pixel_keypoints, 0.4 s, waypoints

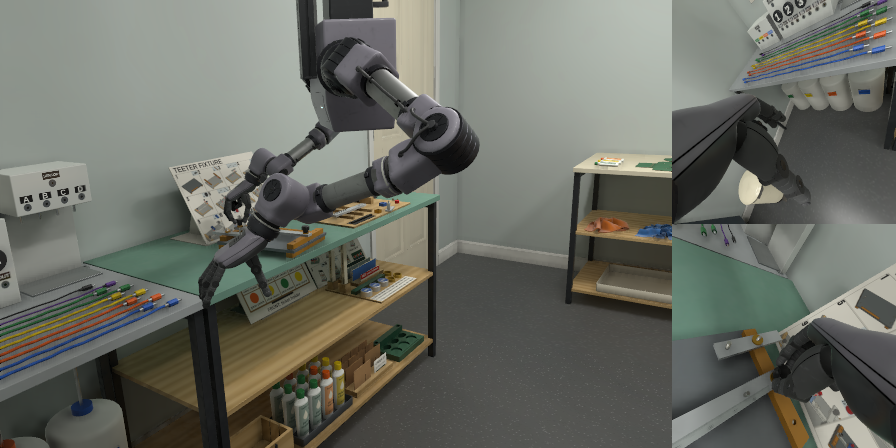R -335 -15 1904, 5 97 25, -99 9 -14, 18, tips 14 30 124, 22 62 125, 5 63 125, -12 43 56, -28 40 51. L -196 140 1091, 4 97 26, 98 -8 16, 96, tips 15 12 123, 26 -105 124, 5 -106 125, -16 -106 122, -40 -102 103. Base. Camera 541, -4 -97 -26

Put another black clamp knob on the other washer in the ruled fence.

R400441500405493496401492506t502511497i500498500m500492496r500500500l500499501 L396517499 B500500500
